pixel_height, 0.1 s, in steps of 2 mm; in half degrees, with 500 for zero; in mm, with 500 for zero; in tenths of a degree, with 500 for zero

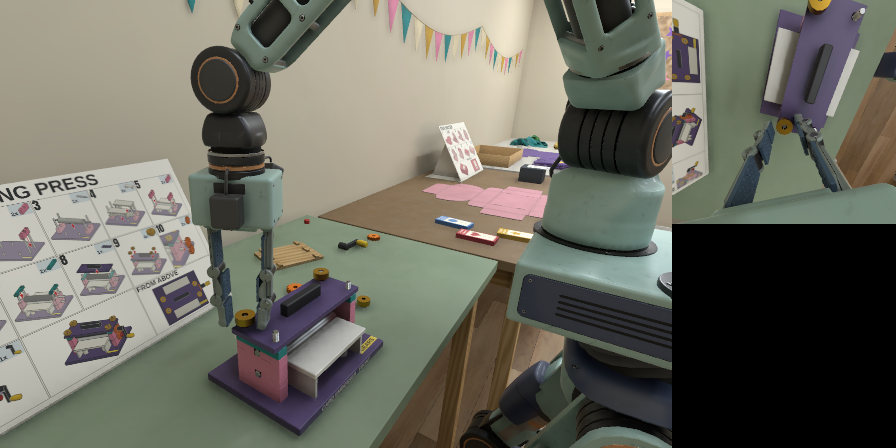R -113 275 444, 0 100 -1, 100 0 -8, 37. Base. Camera 1203, 1 33 95, 100 -3 0

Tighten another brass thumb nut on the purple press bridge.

R243308464500445500500 B500500500
